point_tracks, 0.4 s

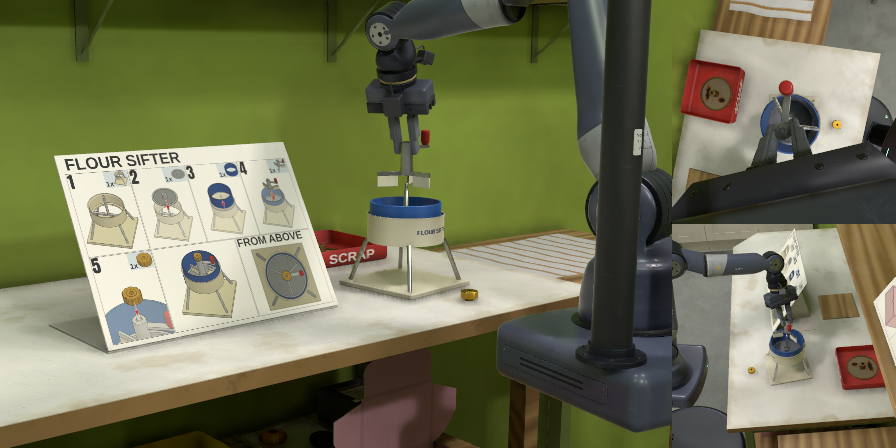R 126 -138 1769, 15 86 49, 91 7 -40, 20. Base. Camera 408, 1 -99 -16
0: (397.6, 82.8, 1.711)
1: (395.1, 144.9, 1.777)
2: (416.2, 145.8, 1.761)
base: (0.000, 0.000, 0.000)

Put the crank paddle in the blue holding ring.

0: (397.8, 86.9, 1.711)
1: (400.3, 149.1, 1.774)
2: (410.9, 149.5, 1.766)
